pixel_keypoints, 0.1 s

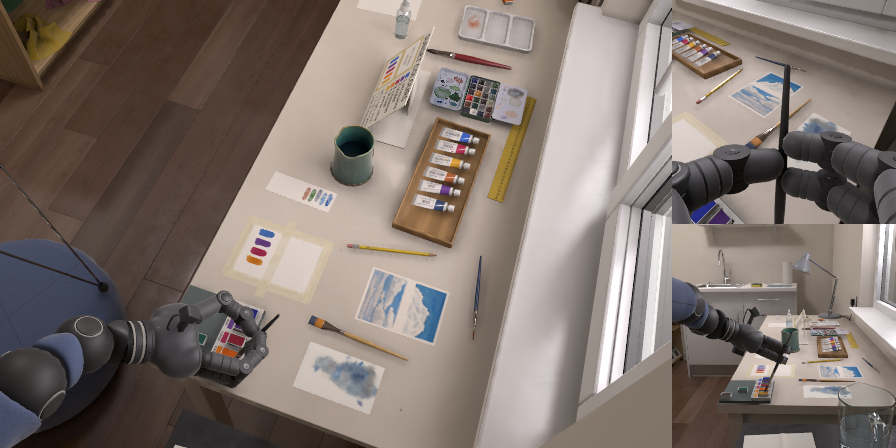R -122 177 986, 81 6 58, 28 83 -48, 0, tips 0 -12 158, 15 8 161, -15 9 161. Base. Camera 1823, 4 -52 -85

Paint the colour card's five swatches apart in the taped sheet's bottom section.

R344670500415657500417674500t500519483i500488493m500490496 B500500500
